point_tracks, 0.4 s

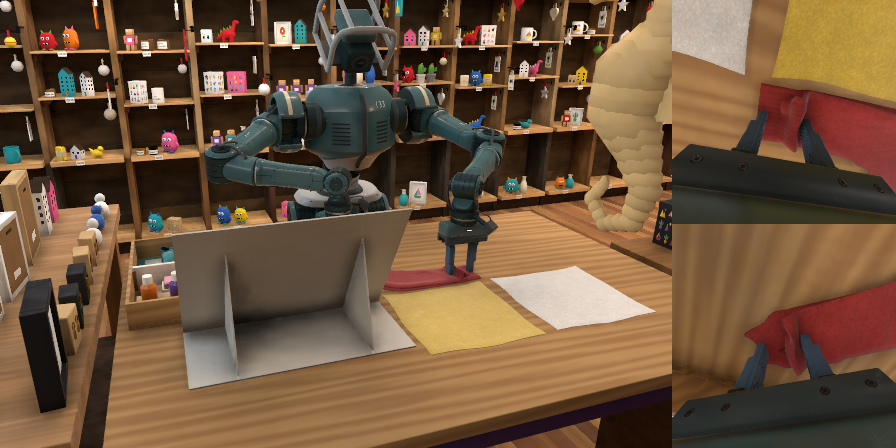R 4 92 1374, 0 94 33, 79 21 -58, 44. L 306 109 1324, 0 94 33, -95 10 -28, 44. Base. Camera 560, -1 -94 -33
0: (336.9, 214.4, 1.334)
1: (326.9, 255.9, 1.392)
2: (346.8, 262.0, 1.355)
10: (462.7, 221.0, 1.284)
11: (447.2, 268.6, 1.315)
12: (470.4, 265.4, 1.333)
base: (0.000, 0.000, 0.000)

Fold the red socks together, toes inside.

0: (337.0, 216.4, 1.336)
1: (326.9, 257.7, 1.394)
2: (346.8, 263.9, 1.357)
10: (462.5, 223.2, 1.286)
11: (447.0, 270.6, 1.317)
12: (470.2, 267.4, 1.335)
